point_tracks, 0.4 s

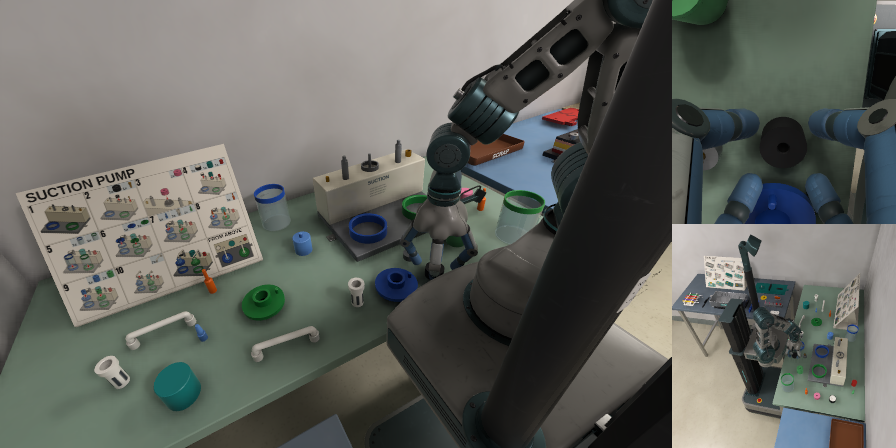R 220 81 690, 10 81 57, -33 57 -75, 60, tips 0 -39 158, 39 0 158, 0 39 158, -39 0 158. Base. Camera 534, -9 -80 -59
0: (440.2, 214.7, 0.621)
1: (436.5, 248.5, 0.720)
2: (433.3, 272.4, 0.660)
3: (0.000, -0.039, 0.158)
4: (0.039, 0.000, 0.158)
5: (0.000, 0.039, 0.158)
6: (-0.039, 0.000, 0.158)
base: (0.000, 0.000, 0.000)

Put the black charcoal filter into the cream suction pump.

0: (439.4, 220.0, 0.629)
1: (435.6, 254.7, 0.722)
2: (433.0, 274.3, 0.673)
3: (0.000, -0.032, 0.158)
4: (0.031, 0.000, 0.158)
5: (0.000, 0.031, 0.158)
6: (-0.031, 0.000, 0.158)
